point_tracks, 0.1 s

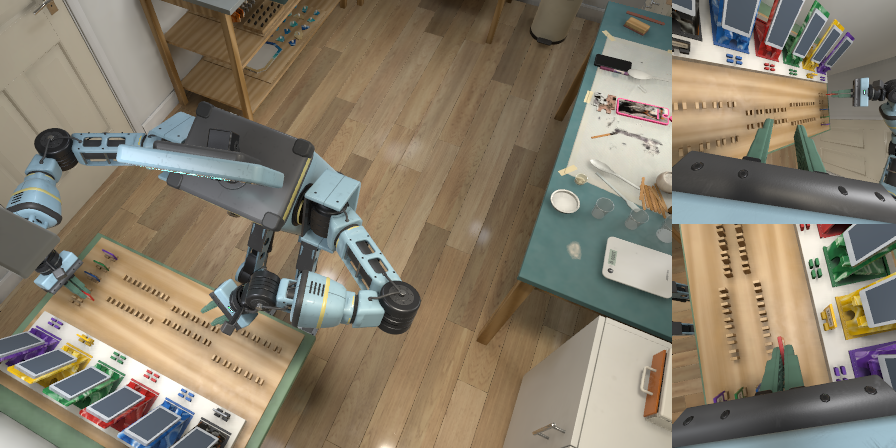R -717 195 1397, 36 67 65, -43 73 -52, 4. L -312 228 1231, -71 37 59, -57 -81 -18, 30. Base. Camera 1417, -1 -51 -86
0: (51.6, 265.7, 1.319)
1: (85.4, 288.4, 1.403)
2: (79.5, 295.1, 1.391)
10: (239.0, 300.8, 1.160)
11: (204.2, 306.3, 1.226)
12: (216.5, 321.9, 1.235)
base: (0.000, 0.000, 0.000)

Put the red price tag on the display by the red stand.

0: (63.7, 276.7, 1.305)
1: (95.6, 300.9, 1.386)
2: (90.5, 306.6, 1.375)
10: (239.1, 300.8, 1.160)
11: (204.2, 306.3, 1.226)
12: (216.5, 321.9, 1.235)
